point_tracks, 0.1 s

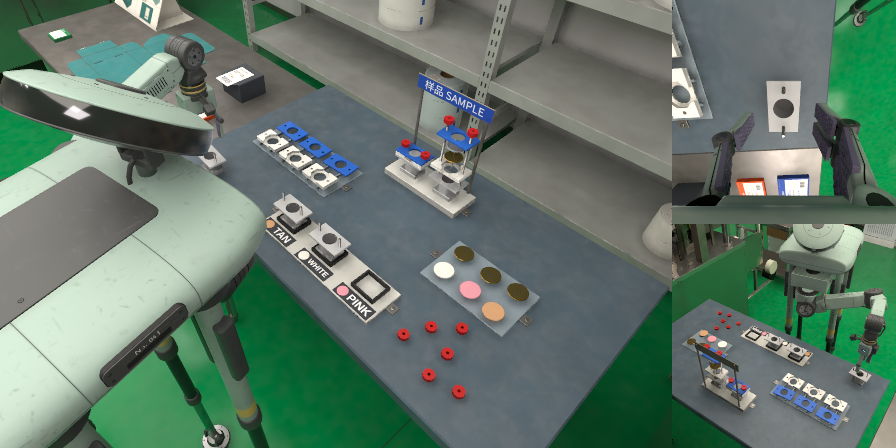R -355 -235 1291, 1 69 73, -78 45 -42, 75. Base. Camera 899, 0 -68 -73
0: (195.4, 98.4, 1.204)
1: (220.5, 130.5, 1.311)
2: (189.1, 143.6, 1.271)
base: (0.000, 0.000, 0.000)

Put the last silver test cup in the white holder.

0: (195.3, 99.7, 1.211)
1: (220.1, 131.4, 1.319)
2: (188.8, 144.4, 1.278)
